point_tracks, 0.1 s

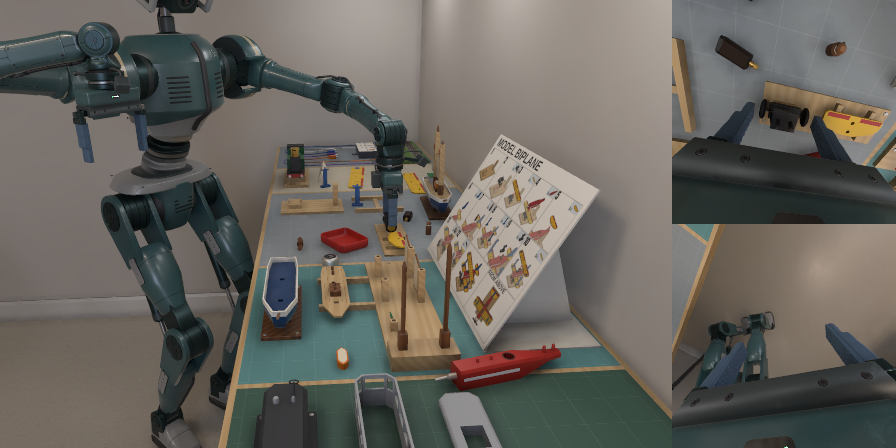R -435 -146 1101, 2 94 34, -60 29 -75, 110. L 135 -21 1389, 3 94 35, 6 35 -94, 79. Base. Camera 500, -2 -94 -34
0: (106.0, 87.4, 1.059)
1: (143.7, 143.4, 1.149)
2: (85.1, 155.7, 1.052)
10: (388.9, 167.9, 1.348)
11: (391.8, 221.2, 1.343)
12: (385.9, 208.1, 1.436)
base: (0.000, 0.000, 0.000)

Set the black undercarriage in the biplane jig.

0: (106.0, 87.4, 1.059)
1: (143.7, 143.5, 1.149)
2: (85.1, 155.7, 1.052)
10: (388.8, 171.9, 1.351)
11: (391.7, 225.1, 1.346)
12: (385.9, 211.8, 1.439)
